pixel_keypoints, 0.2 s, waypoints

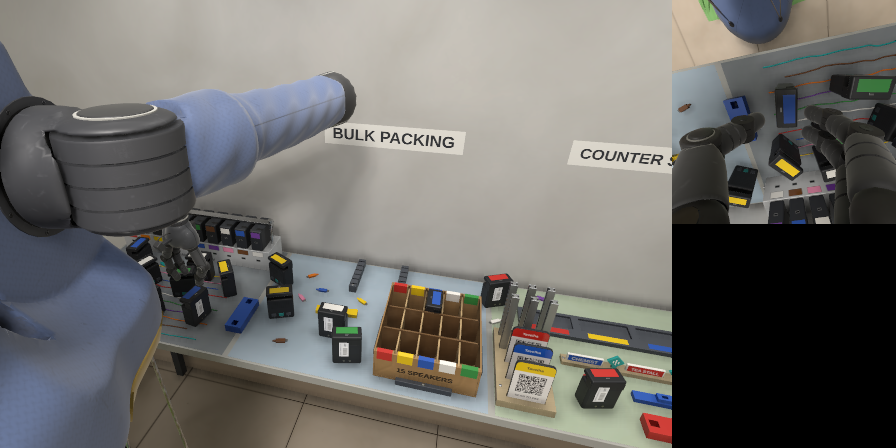R -415 144 1234, 0 86 51, -86 -26 43, 50, tips 0 -37 177, 15 36 179, -15 36 178. Base. Camera 923, -1 -86 -51

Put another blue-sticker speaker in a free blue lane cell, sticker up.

R346521500364581498344569501t500499500i500500500m500501500 B500500500
